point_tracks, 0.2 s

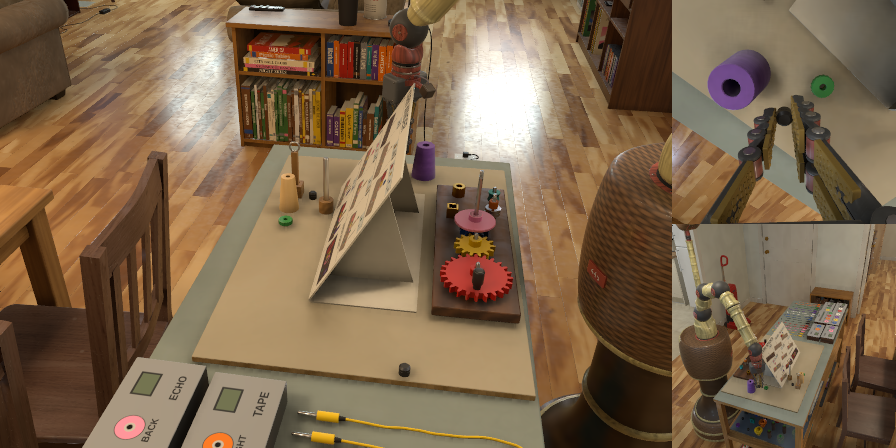R 151 -182 1528, -1 84 54, -83 30 -48, 16. Base. Camera 751, 0 -85 -53
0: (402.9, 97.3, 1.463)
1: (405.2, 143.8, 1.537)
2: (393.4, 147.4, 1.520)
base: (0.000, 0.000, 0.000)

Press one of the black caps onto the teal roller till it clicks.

0: (415.2, 79.9, 1.428)
1: (416.2, 128.9, 1.499)
2: (407.0, 131.7, 1.486)
